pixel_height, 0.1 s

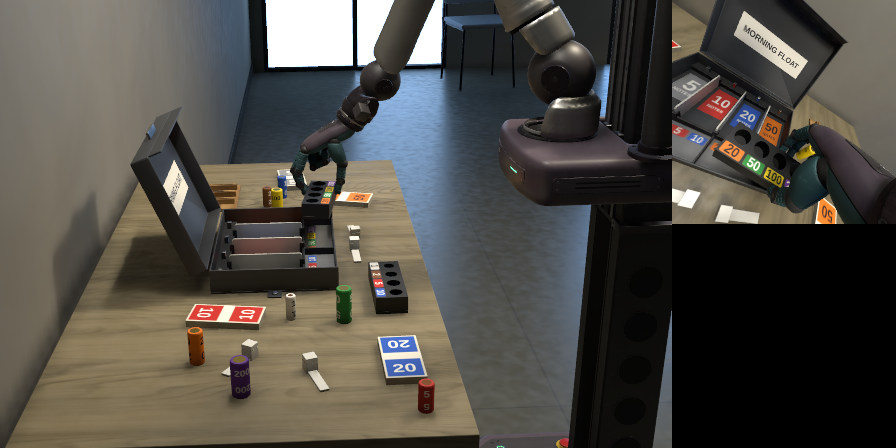R -37 578 1642, 0 100 -4, -100 0 10, 46, tips 14 17 124, 23 78 125, 6 78 125, -10 43 56, -22 42 51. Base. Camera 671, -1 37 93, 100 1 0

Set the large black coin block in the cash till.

R316195082499483500485t502530492i499486497m499485496r500500500l501499501 B500500500
